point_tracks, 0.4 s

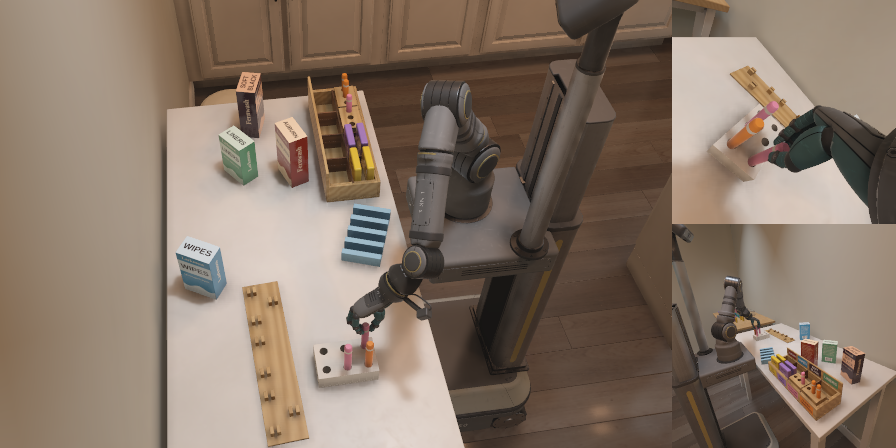R 63 218 1470, -1 65 76, -99 12 -12, 9, tips 13 28 105, 18 49 105, 3 49 106. Base. Camera 1373, 1 -65 -76
0: (367.6, 294.1, 1.379)
1: (371.6, 326.3, 1.471)
2: (358.2, 328.1, 1.468)
3: (0.013, 0.028, 0.105)
4: (0.018, 0.049, 0.105)
5: (0.003, 0.049, 0.106)
base: (0.000, 0.000, 0.000)

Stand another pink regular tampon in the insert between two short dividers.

0: (368.0, 288.3, 1.364)
1: (370.0, 321.4, 1.456)
2: (360.5, 322.7, 1.453)
3: (0.013, 0.036, 0.103)
4: (0.018, 0.044, 0.104)
5: (0.004, 0.045, 0.104)
